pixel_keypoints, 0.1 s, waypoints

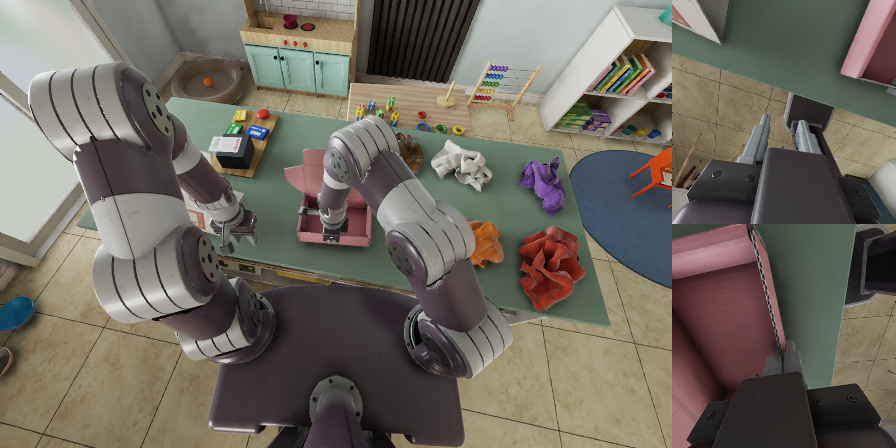R -11 46 862, -1 47 88, -9 88 -47, 6. L -251 41 729, 0 47 88, 100 5 -2, 38. Base. Head 3 62. Camera 844, 0 -47 -88

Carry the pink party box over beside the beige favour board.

R506493425505517432504525437 L395489500420521499399520500 B499499500 E499500
